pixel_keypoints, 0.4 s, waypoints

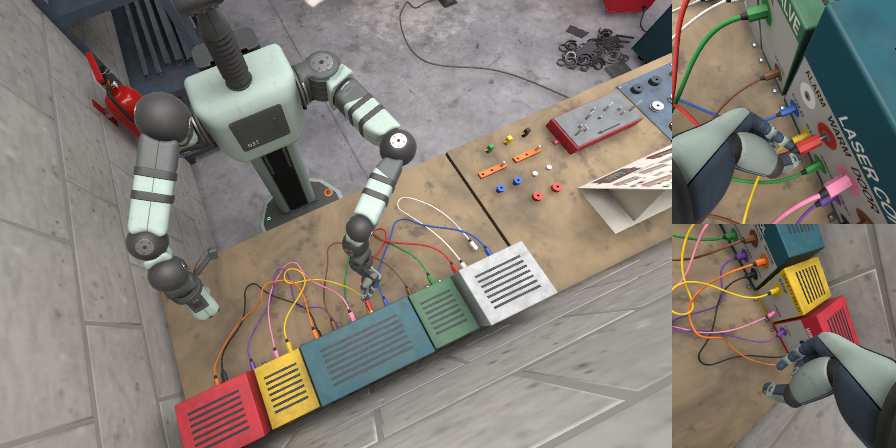R -312 184 786, -27 6 96, 47 88 8, 12, tips 12 22 105, 13 57 105, 5 36 62, -8 34 55. L 88 215 931, -23 93 29, -71 4 -70, 0, tips 13 -29 104, 14 -48 106, 5 -36 62, -8 -34 55. Base. Camera 1092, -8 -35 -93

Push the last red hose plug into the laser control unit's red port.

R368624500372602500377615500t499500500i500499500m500500500r500500500 L540557494528611498531610492t502480492i504522490m500500497r500500497 B500500501
